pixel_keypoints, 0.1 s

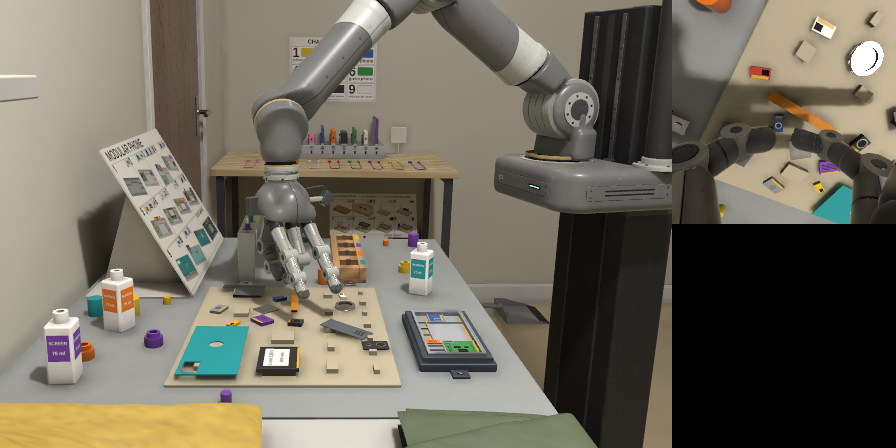R -91 98 1182, 1 98 18, 52 15 -84, 13, tips 0 -20 158, 30 125 157, 0 17 160, -30 125 157. Camera 407, 2 -97 -23

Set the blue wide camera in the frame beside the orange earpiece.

R444482503442580501449585505t500500500i500500500m500500500r500501500
